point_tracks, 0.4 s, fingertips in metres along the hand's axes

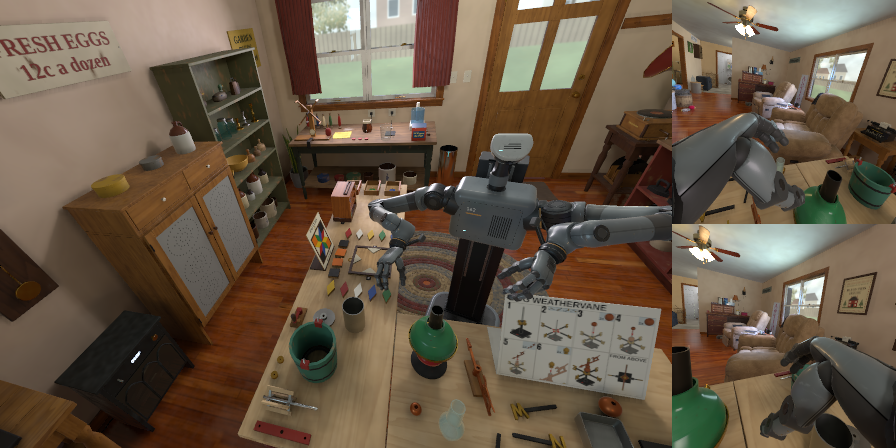R 208 216 1009, 10 99 -10, -83 3 -55, 78, tips 17 0 124, 28 94 124, 6 94 125, -13 41 67. L 484 170 794, -70 54 46, 26 -41 87, 64, tips 17 -7 124, 27 -87 125, 6 -87 124, -13 -40 66. Base. Camera 1074, -11 -80 -59
0: (388.6, 249.7, 1.021)
1: (402.1, 281.0, 1.036)
2: (382.6, 285.0, 0.982)
3 thumb: (0.017, 0.000, 0.124)
4 index: (0.028, 0.094, 0.124)
5 middle: (0.006, 0.094, 0.125)
6 ring: (-0.013, 0.041, 0.067)
10: (550.4, 262.7, 0.738)
11: (501.9, 274.5, 0.831)
12: (509.9, 292.2, 0.757)
13 thumb: (0.017, -0.007, 0.124)
14 index: (0.027, -0.087, 0.125)
15 middle: (0.006, -0.087, 0.124)
16 ring: (-0.013, -0.040, 0.066)
base: (0.000, 0.000, 0.000)

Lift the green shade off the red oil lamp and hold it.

0: (403.6, 250.4, 0.975)
1: (422.0, 282.3, 0.979)
2: (397.2, 287.7, 0.951)
3 thumb: (0.017, -0.001, 0.124)
10: (550.4, 262.8, 0.738)
11: (501.8, 274.5, 0.831)
12: (509.8, 292.2, 0.757)
13 thumb: (0.017, -0.006, 0.124)
14 index: (0.027, -0.088, 0.125)
16 ring: (-0.013, -0.040, 0.067)
